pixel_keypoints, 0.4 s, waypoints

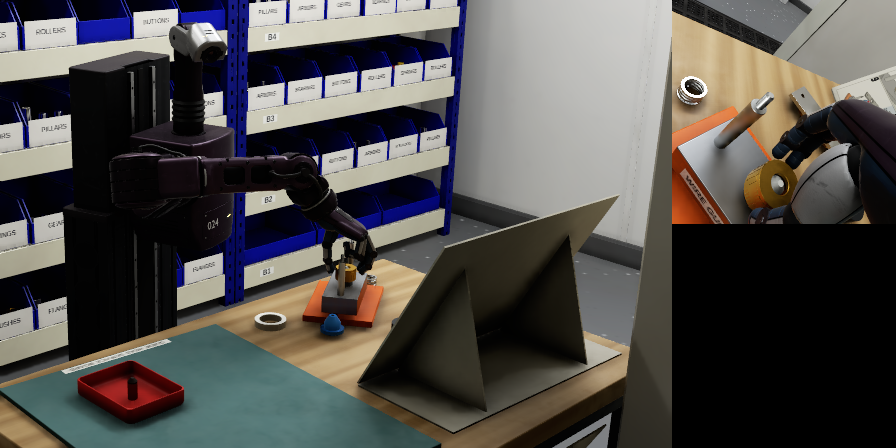R 18 75 1960, -4 95 31, 99 -1 16, 41, tips 13 13 105, 20 66 105, 5 66 105, -8 35 53, -18 33 47. Base. Camera 759, 4 -95 -31

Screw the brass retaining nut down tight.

R512465499500569491518557508t500500500i501500500m501499500r500499501l500500502 B500500500
